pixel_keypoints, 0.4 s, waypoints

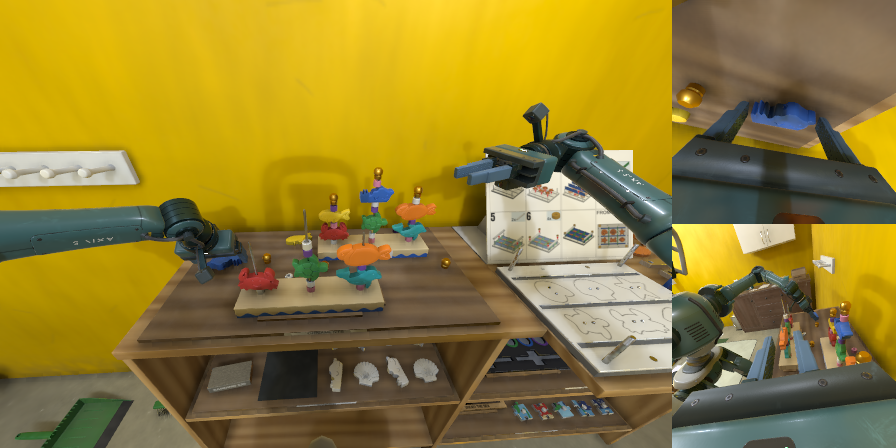R 246 -91 418, -97 23 -9, -20 -51 84, 27. L -292 93 581, -8 49 87, -99 8 -14, 94. Base. Camera 410, 0 -86 -52

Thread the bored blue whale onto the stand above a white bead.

L367524499366556501409549499
